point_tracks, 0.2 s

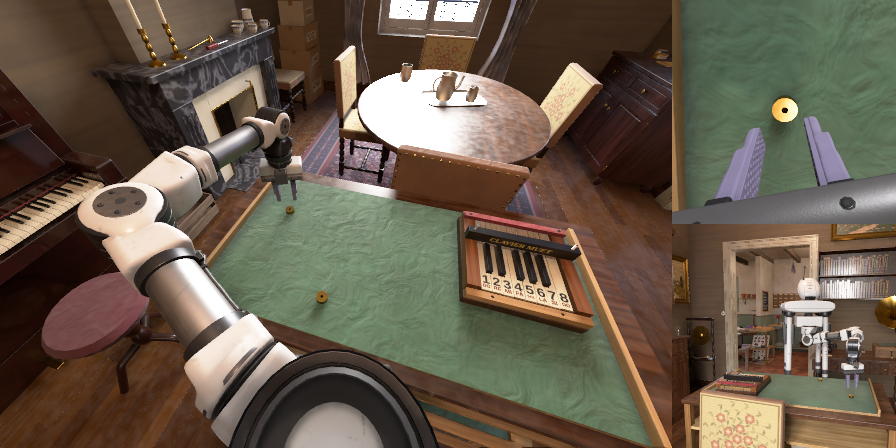R -149 -85 739, 0 68 74, 99 -8 8, 36. Base. Head -1 47. Camera 573, 0 -68 -74
0: (279.1, 160.6, 0.651)
1: (276.3, 195.7, 0.737)
2: (295.1, 194.2, 0.741)
base: (0.000, 0.000, 0.000)
head: (-0.018, 0.829)

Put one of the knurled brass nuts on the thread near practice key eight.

0: (279.9, 162.4, 0.656)
1: (277.1, 196.9, 0.742)
2: (295.7, 195.5, 0.746)
head: (-0.015, 0.827)
